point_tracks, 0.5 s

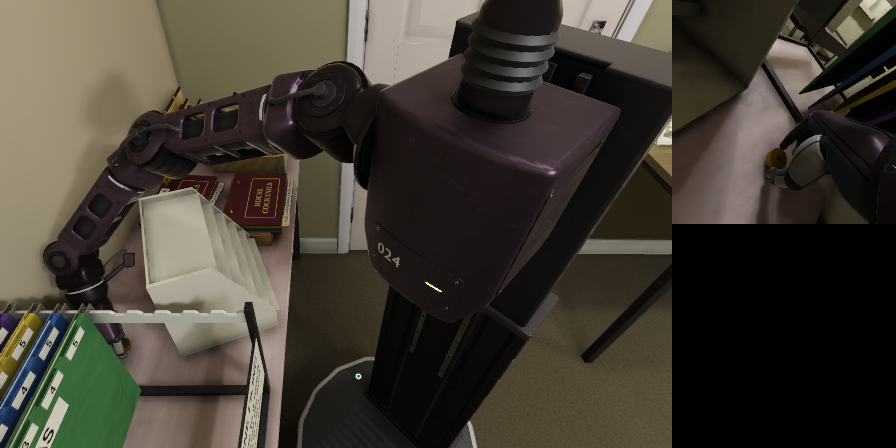R -413 231 758, -6 65 76, 42 71 -57, 17, tips 12 19 104, 13 60 105, 5 37 62, -8 34 55, -18 33 50. Base. Camera 1466, 3 -71 -70
0: (96.2, 313.5, 0.667)
1: (119.7, 334.8, 0.768)
2: (121.8, 351.8, 0.747)
3: (0.012, 0.019, 0.104)
4: (0.013, 0.060, 0.105)
5: (0.005, 0.037, 0.062)
6: (-0.008, 0.034, 0.055)
7: (-0.018, 0.033, 0.050)
base: (0.000, 0.000, 0.000)

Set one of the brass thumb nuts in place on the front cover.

0: (97.3, 314.5, 0.670)
1: (120.7, 336.8, 0.769)
2: (122.4, 351.1, 0.751)
3: (0.013, 0.023, 0.105)
4: (0.012, 0.055, 0.106)
5: (0.005, 0.036, 0.063)
6: (-0.008, 0.034, 0.056)
7: (-0.017, 0.032, 0.050)
